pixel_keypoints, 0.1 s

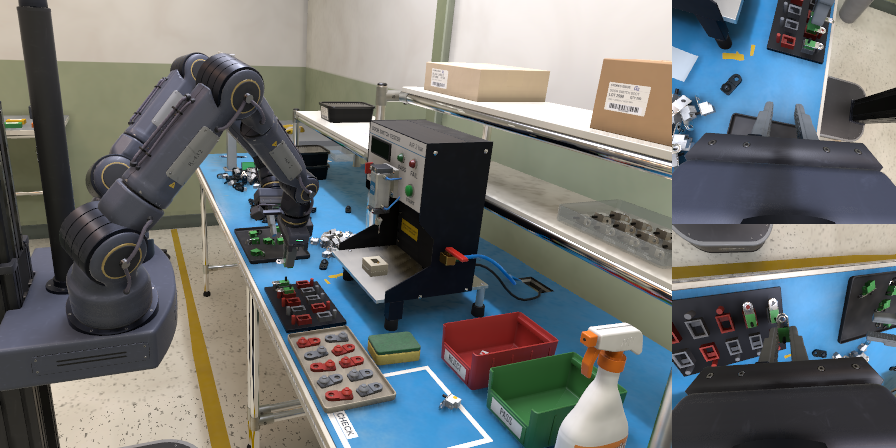R -116 85 1315, -16 78 61, -31 -62 72, 15. L -152 20 1482, 18 94 -28, -88 3 -47, 30. Base. Camera 622, 5 -94 -34

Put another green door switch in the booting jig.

R457504480457576466454569460 L441441526437503540453502543 B500500500
